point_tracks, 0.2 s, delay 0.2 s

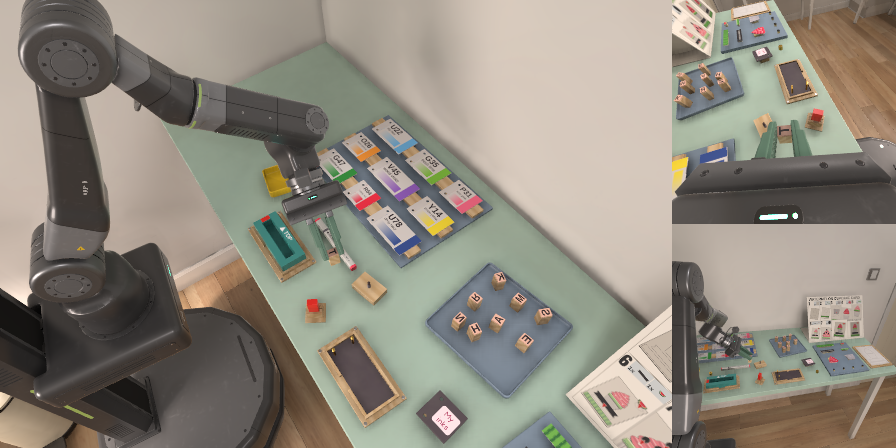R -8 50 877, 35 93 10, -93 36 -10, 19. Base. Camera 1651, -11 -57 -81
0: (308.1, 189.6, 0.866)
1: (340.6, 246.2, 0.879)
2: (321.1, 253.8, 0.875)
base: (0.000, 0.000, 0.000)

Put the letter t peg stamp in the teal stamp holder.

0: (258.4, 168.6, 0.914)
1: (292.8, 220.6, 0.926)
2: (277.6, 227.8, 0.922)
